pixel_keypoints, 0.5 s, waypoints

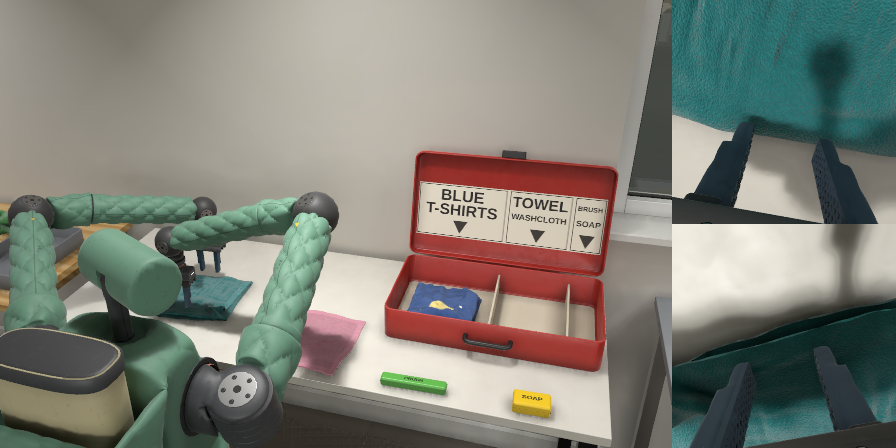R -474 236 2017, 3 90 44, -96 -10 25, 44. L -416 144 2202, 3 90 44, -96 -9 25, 44. Base. Camera 1146, -3 -90 -44

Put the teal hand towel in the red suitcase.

R340566502355620501333615502 L370518501364565501384568500
